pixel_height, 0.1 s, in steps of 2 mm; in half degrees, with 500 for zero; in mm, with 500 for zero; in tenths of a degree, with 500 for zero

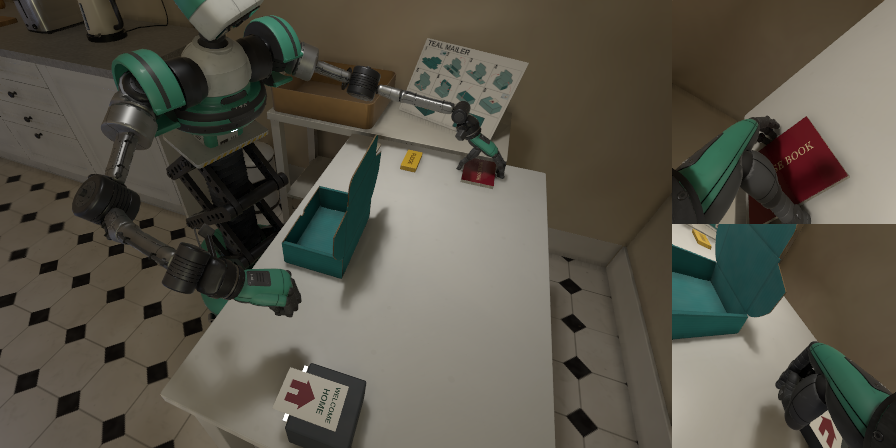R -100 605 401, 17 99 4, 95 -17 24, 0, tips 21 44 80, 17 48 124, 6 43 74, -10 40 66, -22 39 60. L 499 716 1012, 3 100 -2, -93 4 38, 96, tips 15 23 117, 21 -119 117, 4 -109 124, -12 -104 121, -28 -107 101. Base. Camera 1476, 0 69 72, 100 -1 0

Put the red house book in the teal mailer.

R283305435t501501501i499500501m500500500r500500500l500500500 L478172379500500501500t500490504i500508504m500505501r500497500l500502501 B500500500
